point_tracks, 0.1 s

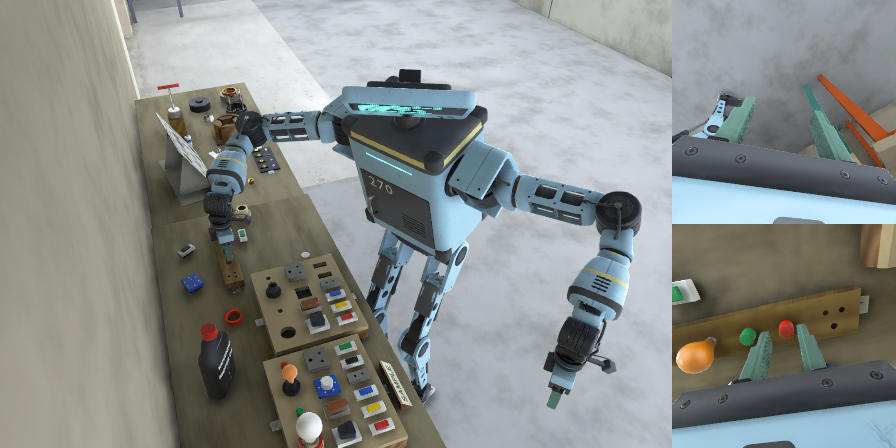R -362 98 1784, 3 77 63, 35 59 -73, 32. L 540 411 1304, 3 78 62, -51 55 -67, 68. Base. Camera 1258, -2 -78 -63
0: (221.2, 224.7, 1.708)
1: (225.5, 247.4, 1.803)
2: (228.6, 257.2, 1.765)
10: (567.2, 360.3, 1.229)
11: (550.9, 404.5, 1.275)
12: (559.2, 377.3, 1.333)
base: (0.000, 0.000, 0.000)

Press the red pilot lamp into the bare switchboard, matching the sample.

0: (221.3, 224.6, 1.708)
1: (225.5, 247.3, 1.803)
2: (228.6, 257.1, 1.765)
10: (567.3, 360.3, 1.229)
11: (551.0, 404.6, 1.275)
12: (559.3, 377.3, 1.333)
